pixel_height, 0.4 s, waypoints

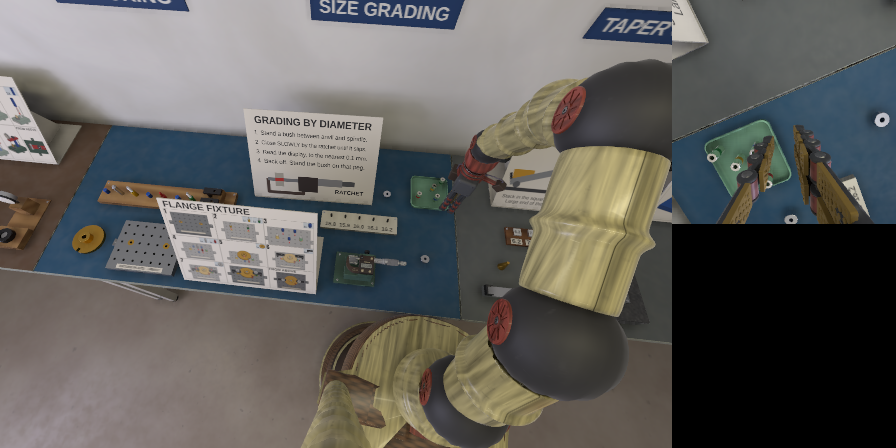R 361 836 454, 0 100 0, -45 0 -89, 26. Camera 937, 0 91 41, 100 0 0

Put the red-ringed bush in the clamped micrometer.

R420185083501458501500
